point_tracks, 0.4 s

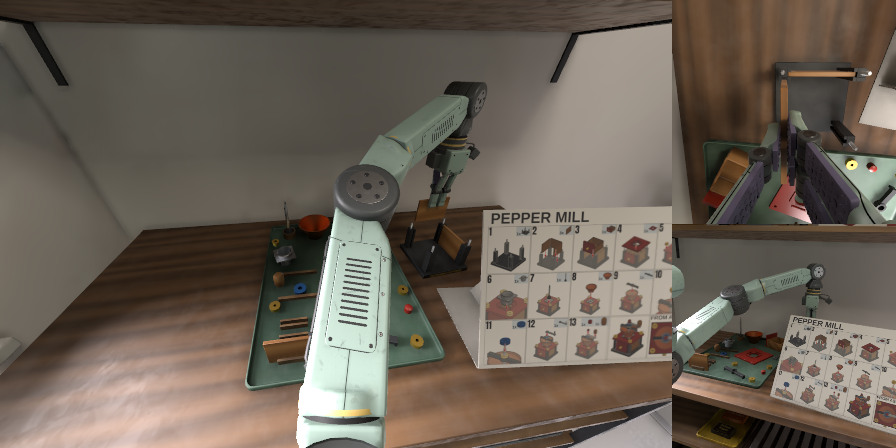R 277 -68 627, 0 82 57, 23 55 -80, 5. Base. Camera 471, 0 -82 -57
0: (446.0, 156.2, 0.558)
1: (431.4, 196.7, 0.637)
2: (436.6, 200.9, 0.617)
base: (0.000, 0.000, 0.000)

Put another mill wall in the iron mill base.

0: (443.4, 166.5, 0.573)
1: (429.9, 205.3, 0.649)
2: (433.9, 208.8, 0.633)
